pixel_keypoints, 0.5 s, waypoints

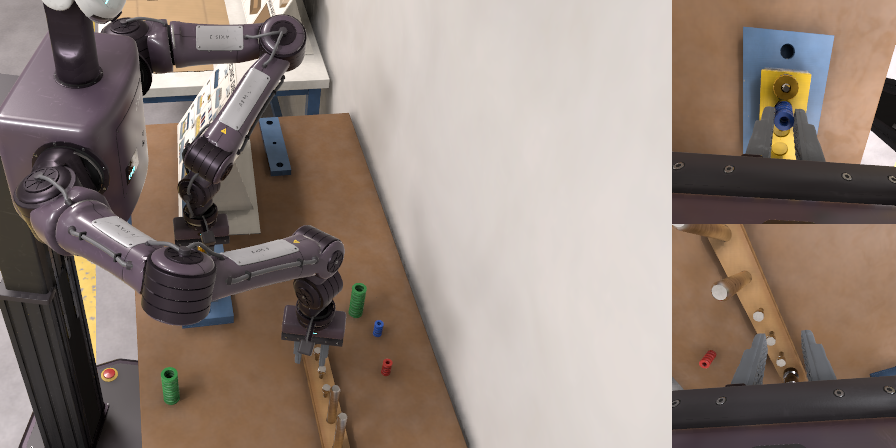R -48 250 1522, -9 71 70, -99 -12 0, 34. L -284 89 1732, -6 78 62, -98 8 -21, 19. Base. Camera 1401, 8 -71 -70

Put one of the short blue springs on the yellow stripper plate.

R478637500 L365497502363564503372562501 B500500500
